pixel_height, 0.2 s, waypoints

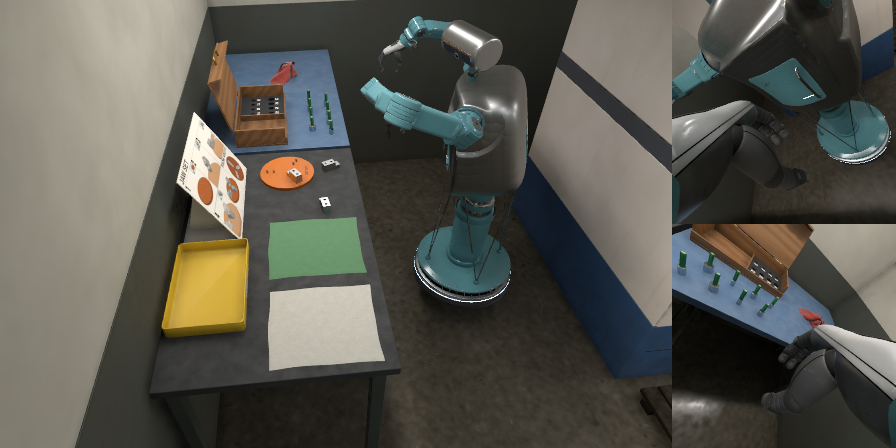R 236 920 2061, -1 100 0, -95 -1 30, 52, tips 15 13 124, 21 80 125, 4 80 125. L 222 960 1578, 0 100 -1, -89 0 -47, 52, tips 15 -13 125, 21 -80 125, 4 -80 125. Base. Camera 1089, -1 67 74, 100 1 0

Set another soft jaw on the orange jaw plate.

R388069169500501499501t499500500i500500500m500500500 L395132129500499500500t500500500 B575625428
